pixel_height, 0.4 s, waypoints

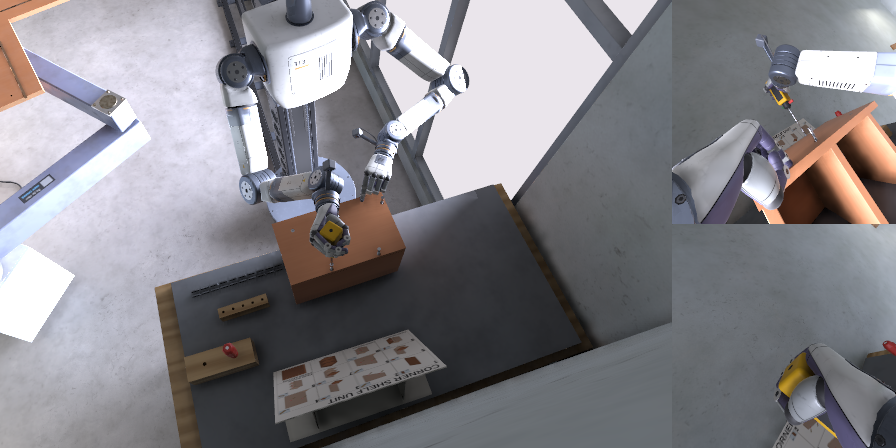R 23 962 387, 65 -9 -75, -76 -18 -63, 0, tips 24 50 101, 20 49 118, 5 30 86, -8 26 86, -23 38 100. L 82 1187 649, -31 61 -73, 15 79 60, 0, tips 21 -44 80, 17 -47 124, 6 -44 74, -10 -40 66, -22 -38 59. Base. Camera 1412, 0 90 43, 100 0 0

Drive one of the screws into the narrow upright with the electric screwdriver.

R345253442501500500500t502528478i500487493m501499490r501494487l504496497 L362198219501500500500t500500500i501509496m500500500r500500501l500500500 B500500500
